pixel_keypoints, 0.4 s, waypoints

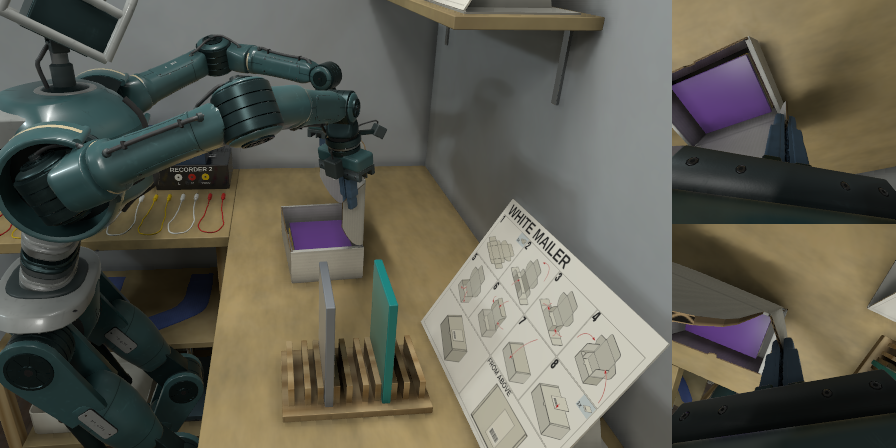R 29 -46 1154, 11 83 55, 71 33 -62, 2. L -26 -160 1398, -1 90 44, 41 -40 82, 2. Base. Camera 664, 2 -90 -44

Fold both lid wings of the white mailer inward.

R496383519505459512508463513 L484338486486407485485410488 B500500500
